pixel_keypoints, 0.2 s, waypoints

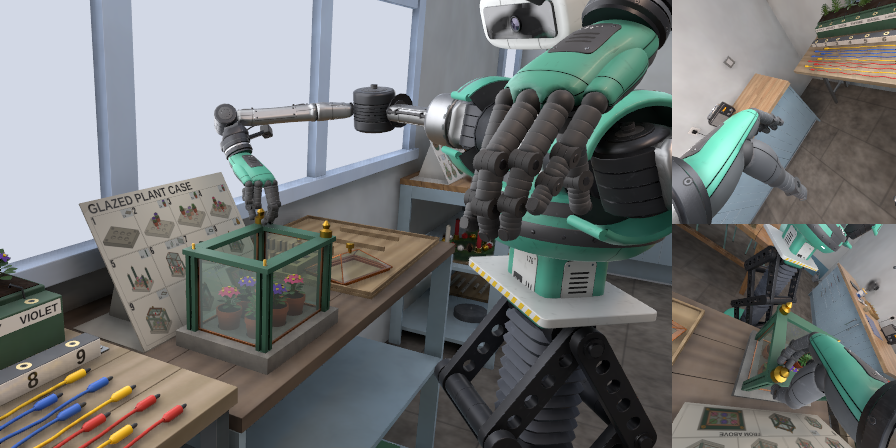R -163 -17 1322, -5 96 26, 72 21 -66, 33, tips 15 23 124, 23 70 125, 6 71 125, -10 40 66, -21 39 60. L 145 -12 450, -4 97 26, 82 -12 57, 96, tips 15 12 123, 21 -106 124, 4 -106 125, -13 -107 122, -28 -104 102. Base. Camera 550, 5 -96 -26

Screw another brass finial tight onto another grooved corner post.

R425405500416483502433491499t500500500i500500500m500499500r500500500l501501499 L718219501 B500500500
